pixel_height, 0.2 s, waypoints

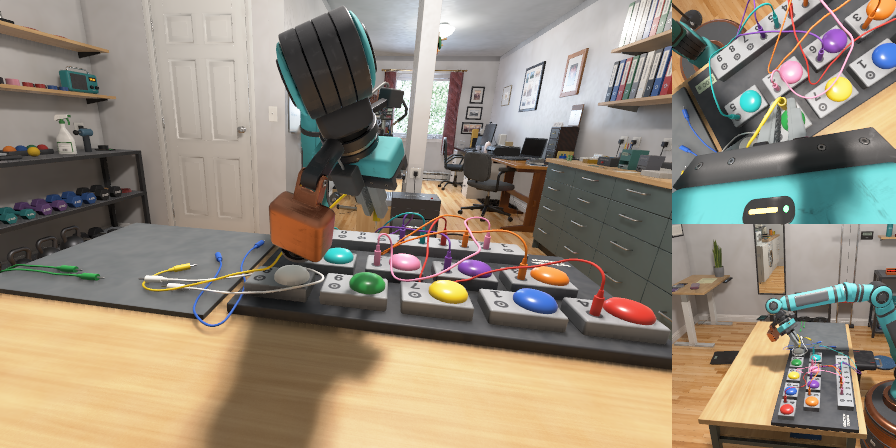R 63 117 477, 33 78 53, 84 1 -54, 11. Base. Camera 289, 1 29 96, 100 -3 0

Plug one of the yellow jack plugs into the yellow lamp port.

R391260105508512493489 B500500500
